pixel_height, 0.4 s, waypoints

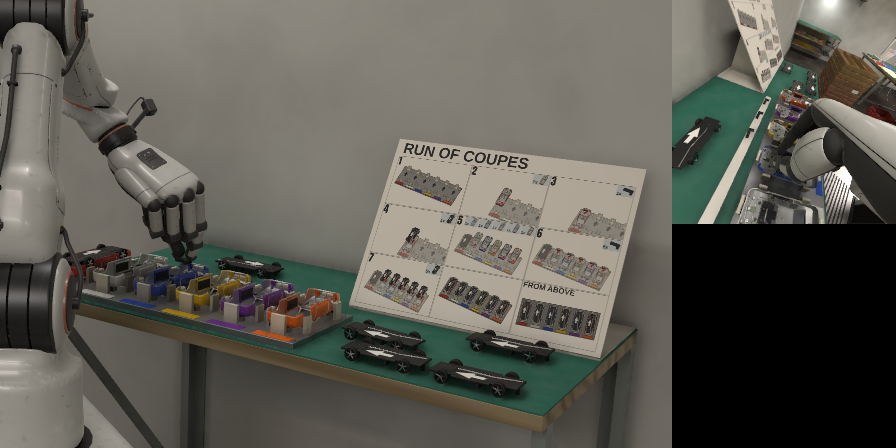R -230 428 1729, 16 96 22, 81 0 -59, 0, tips 21 53 177, 23 79 178, 9 64 90, -14 60 80, -31 59 72. Base. Camera 497, 1 21 98, 100 -5 0

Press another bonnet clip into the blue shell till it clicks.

R183248067499500500500t501509497i502492498m500501499r500501499l501500500 B500500500
